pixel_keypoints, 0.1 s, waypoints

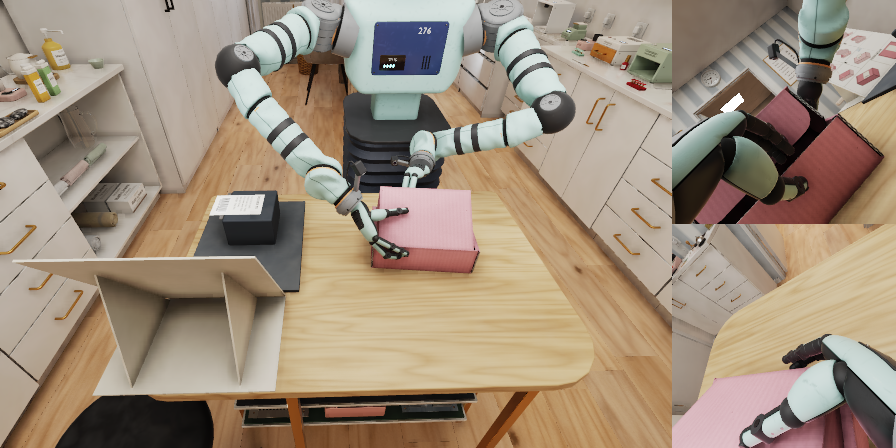R 141 17 730, 96 13 24, -6 96 -29, 79, tips 16 -7 104, 18 86 105, 3 84 105. L 167 -48 834, -23 97 -4, 24 9 97, 26, tips 13 -20 104, 18 -59 105, 3 -59 106. Base. Camera 565, 0 -77 -64

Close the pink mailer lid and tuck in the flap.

R512498511565483515565543503t496500500i500500500m500497500 L579396498568471504567467496t500500500i500500500m500494501 B500500500
